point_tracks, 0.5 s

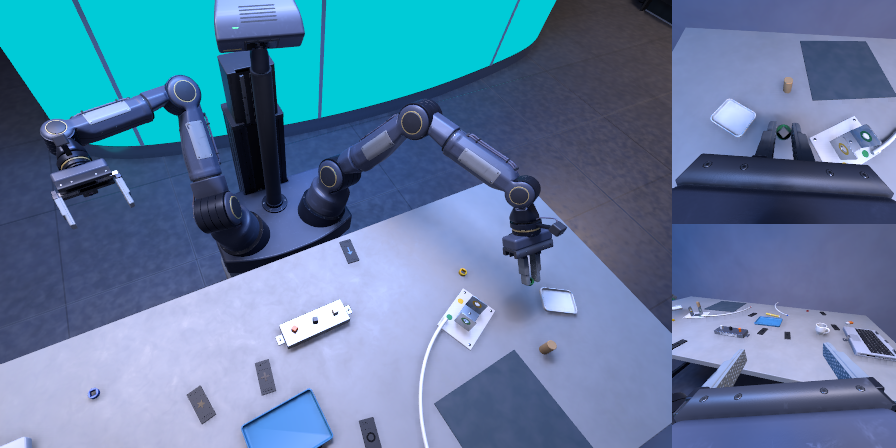R -519 -27 858, 58 78 -23, -76 41 -50, 110. L 488 136 968, 20 95 23, -93 26 -26, 21. Base. Camera 955, 7 -57 -82
0: (78.5, 170.1, 0.886)
1: (131.2, 199.6, 0.890)
2: (68.7, 222.6, 0.825)
10: (525.5, 231.9, 0.940)
11: (523.2, 279.6, 0.962)
12: (536.2, 274.8, 0.973)
base: (0.000, 0.000, 0.000)

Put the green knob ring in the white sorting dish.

0: (78.6, 170.0, 0.885)
1: (131.4, 199.6, 0.890)
2: (68.9, 222.6, 0.824)
10: (549.0, 236.9, 0.982)
11: (553.9, 280.2, 1.008)
12: (559.1, 277.0, 1.015)
